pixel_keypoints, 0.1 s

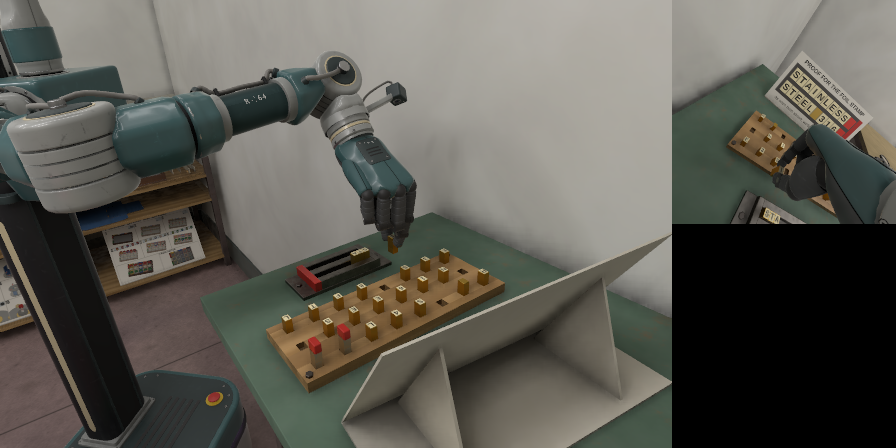R 78 15 615, 11 90 42, 52 31 -80, 0, tips 15 36 125, 16 57 126, 6 43 67, -10 41 60, -21 40 54. Camera 353, -9 -90 -43

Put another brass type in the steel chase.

R514392522517511520525518521t501508498i501492498m500500499r500501499l500501499
